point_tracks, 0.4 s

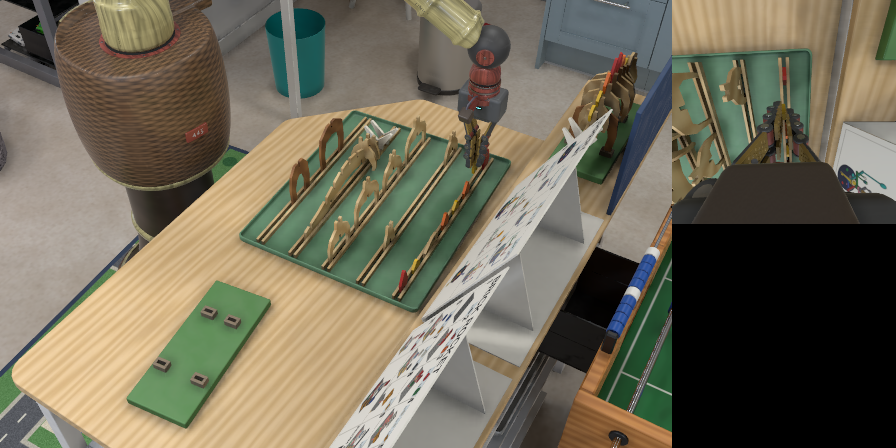R 307 -146 1680, 4 71 71, 86 33 -39, 5. Base. Camera 1171, -3 -71 -71
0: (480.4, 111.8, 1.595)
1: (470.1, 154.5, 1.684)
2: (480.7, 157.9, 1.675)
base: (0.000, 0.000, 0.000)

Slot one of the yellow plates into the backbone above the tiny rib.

0: (446.9, 83.1, 1.574)
1: (439.1, 128.2, 1.663)
2: (447.5, 130.9, 1.655)
